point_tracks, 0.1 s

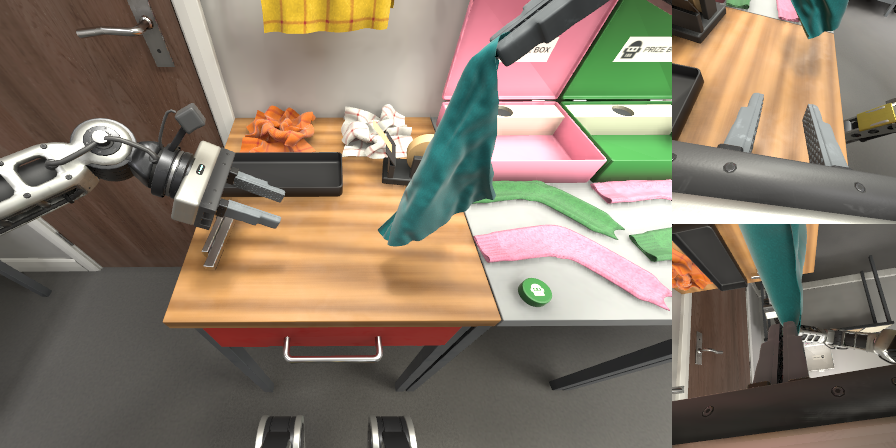R 145 -150 246, -71 44 56, 5 82 -57, 2. L -92 -25 439, 87 30 38, -1 79 -61, 40. Base. Head 0 52. Camera 1248, 0 -62 -79
0: (717.4, -113.0, 0.179)
1: (505.7, 35.8, 0.252)
2: (515.9, 48.1, 0.240)
10: (186.0, 176.7, 0.394)
11: (269.4, 222.2, 0.421)
12: (275.1, 191.2, 0.458)
base: (0.000, 0.000, 0.000)
head: (0.000, 0.908)

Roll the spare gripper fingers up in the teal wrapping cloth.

0: (697.8, -112.6, 0.179)
1: (492.2, 36.3, 0.252)
2: (501.0, 47.7, 0.240)
10: (196.1, 185.4, 0.400)
11: (281.3, 222.8, 0.415)
12: (286.1, 191.3, 0.451)
